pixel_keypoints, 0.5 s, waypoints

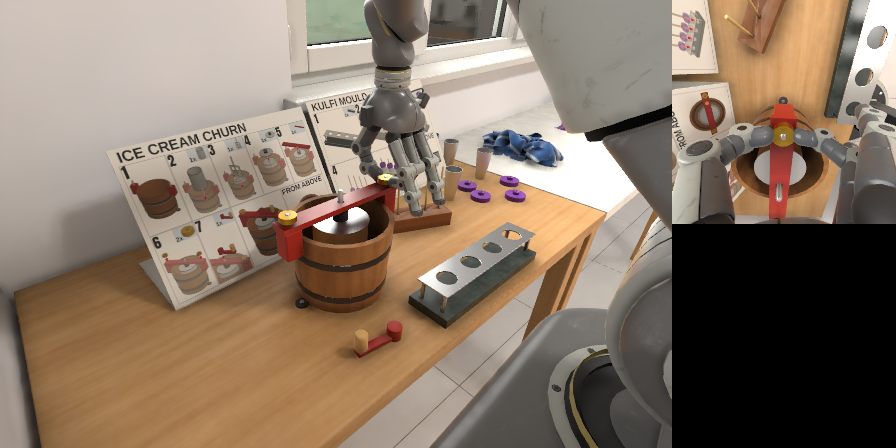R 94 -79 735, 1 85 52, 65 39 -65, 22, tips 0 -24 157, 30 100 174, 0 21 159, -30 99 175. Camera 503, -1 -85 -52

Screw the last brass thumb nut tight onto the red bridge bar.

R553339495539427499558440492t500496500i500500500m500503500r500500500
